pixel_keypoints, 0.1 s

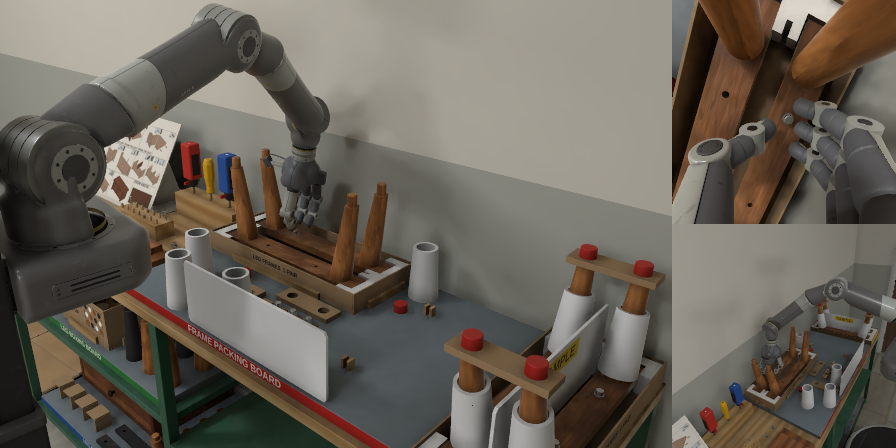R -103 -12 1635, -13 86 50, 39 -42 82, 22, tips 0 -22 176, 30 19 177, 0 23 179, -30 18 177. Base. Camera 1515, 0 -92 -39

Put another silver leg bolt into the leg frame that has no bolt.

R462435473453505472462493476t500496500i500504501m500502500r500505501 B500500500
